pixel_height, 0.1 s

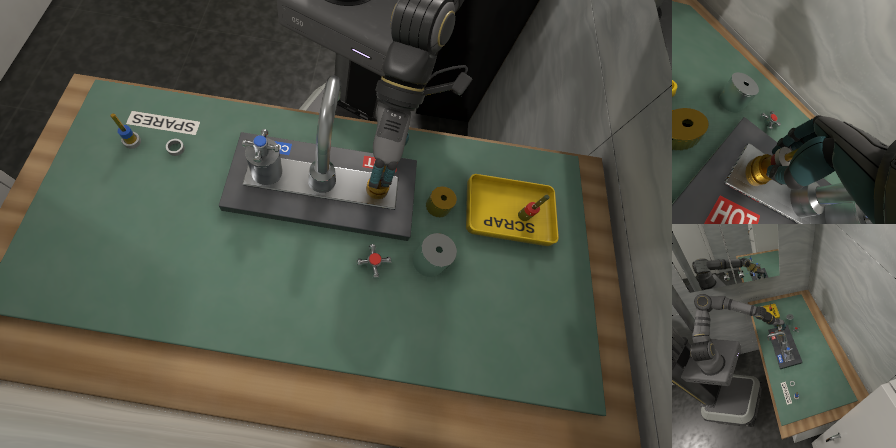R 101 525 307, -1 100 -3, -32 -3 -95, 13, tips 13 25 104, 20 50 106, 4 51 105. Base. Camera 616, 5 92 39, 100 -5 0

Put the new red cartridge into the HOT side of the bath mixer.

R380177077500500500488t500516495i498491497m501491497 B500500500
